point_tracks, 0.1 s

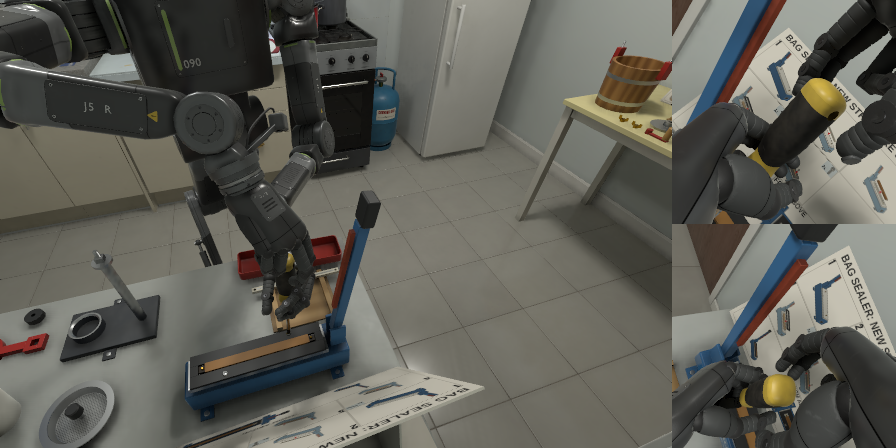R -87 59 516, -16 71 69, 81 49 -32, 58, tips 15 10 124, 24 83 125, 7 83 125, -10 40 66, -22 39 59. L -99 138 547, -29 77 -57, -95 -20 23, 8, tips 15 -35 125, 23 -58 125, 6 -58 125, -10 -40 66, -21 -39 59. Base. Camera 659, -1 -74 -68
0: (282.1, 202.8, 0.433)
1: (259.3, 248.1, 0.528)
2: (297.8, 275.0, 0.503)
3: (0.015, 0.010, 0.124)
4: (0.024, 0.083, 0.125)
5: (0.007, 0.083, 0.125)
6: (-0.010, 0.040, 0.066)
7: (-0.022, 0.039, 0.059)
10: (300.4, 248.3, 0.615)
11: (266.6, 305.7, 0.550)
12: (282.3, 310.0, 0.544)
13: (0.015, -0.035, 0.125)
14: (0.023, -0.058, 0.125)
15: (0.006, -0.058, 0.125)
16: (-0.010, -0.040, 0.066)
17: (-0.021, -0.039, 0.059)
base: (0.000, 0.000, 0.000)

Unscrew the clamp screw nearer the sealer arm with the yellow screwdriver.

0: (276.6, 205.5, 0.428)
1: (270.3, 242.5, 0.538)
2: (288.4, 280.7, 0.494)
7: (-0.021, 0.039, 0.059)
10: (300.4, 248.3, 0.615)
11: (266.5, 305.7, 0.550)
12: (282.3, 310.0, 0.544)
13: (0.015, -0.035, 0.124)
14: (0.023, -0.058, 0.126)
17: (-0.021, -0.039, 0.060)
